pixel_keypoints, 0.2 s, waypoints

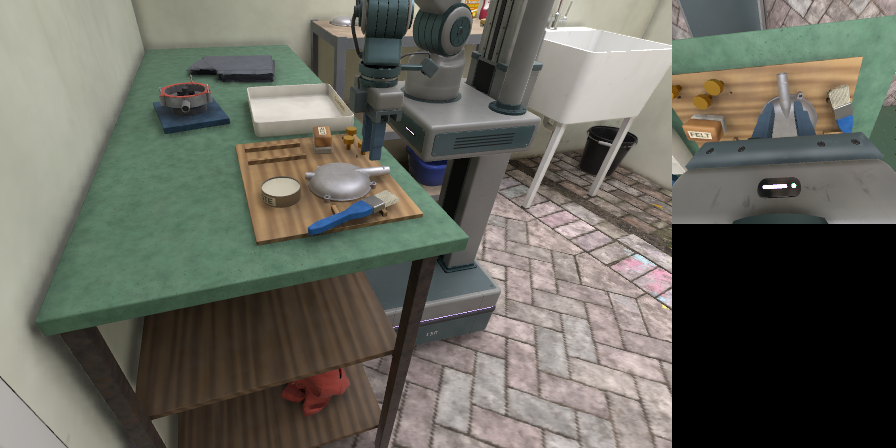R 66 -140 687, -4 80 60, 30 58 -75, 28. Base. Camera 1195, 3 -80 -60

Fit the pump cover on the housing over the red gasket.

R544291496533381496542397496 B500500500
